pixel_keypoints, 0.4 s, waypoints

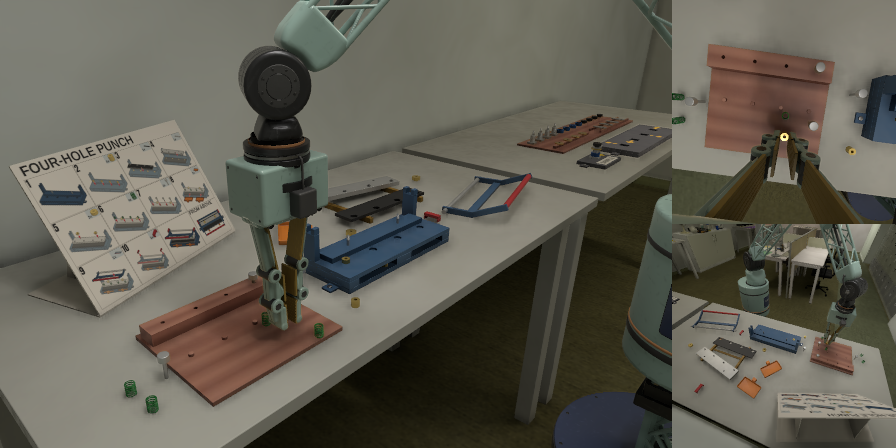R -78 130 808, 1 92 39, 70 -28 66, 14. Base. Camera 486, 0 -92 -39

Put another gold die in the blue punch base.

R469460539465570539479561534 B500500500
